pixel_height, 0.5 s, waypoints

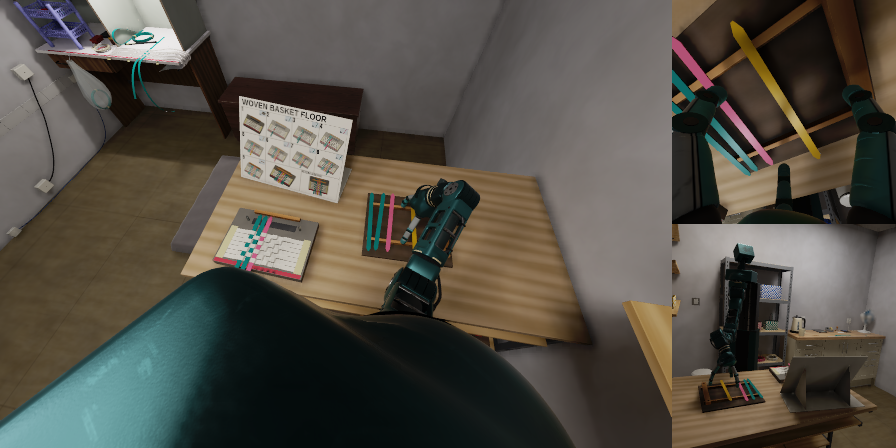R 268 695 435, -1 100 3, 38 3 -93, 146, tips 0 -80 153, 71 41 153, -71 41 153. Base. Head 44 58. Camera 766, 0 85 53, 100 0 0

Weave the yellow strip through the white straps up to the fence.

R415223069500465487471t500513499i485492500m515492500 B500500500
